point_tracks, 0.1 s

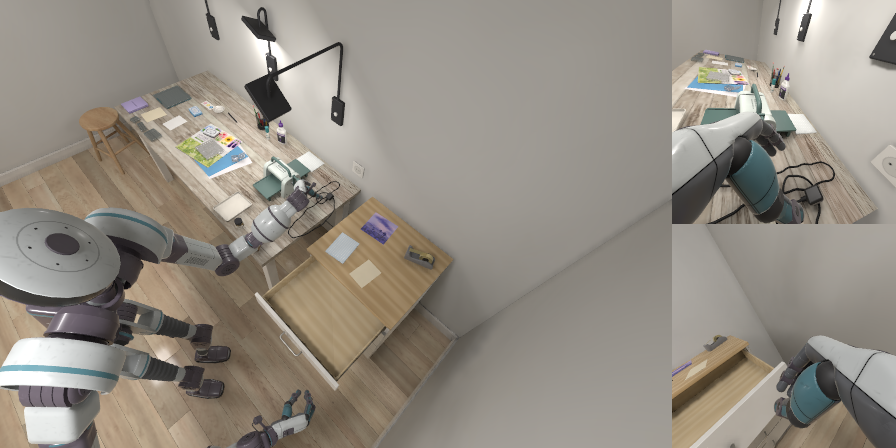R -133 673 1208, 14 -37 92, 98 19 -7, 11, tips 22 43 153, 30 74 155, 6 74 154. L -121 -178 1653, 53 8 85, 64 61 -46, 90, tips 22 -3 153, 30 -113 155, 6 -113 154. Camera 2176, 6 -56 -83
0: (293.1, 423.8, 1.098)
1: (297.3, 393.3, 1.209)
2: (305.0, 395.2, 1.207)
3: (0.022, 0.043, 0.153)
4: (0.030, 0.074, 0.155)
5: (0.006, 0.074, 0.154)
10: (298.5, 185.8, 1.552)
11: (318.8, 195.8, 1.628)
12: (306.3, 184.3, 1.679)
13: (0.022, -0.003, 0.153)
14: (0.030, -0.113, 0.155)
15: (0.006, -0.113, 0.154)

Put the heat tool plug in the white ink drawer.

0: (293.1, 423.7, 1.098)
1: (297.0, 393.2, 1.210)
2: (305.4, 395.2, 1.207)
3: (0.021, 0.041, 0.153)
4: (0.030, 0.075, 0.155)
5: (0.006, 0.075, 0.155)
10: (303.7, 187.8, 1.582)
11: (322.8, 196.5, 1.665)
12: (309.6, 185.1, 1.709)
14: (0.030, -0.113, 0.154)
15: (0.006, -0.114, 0.154)
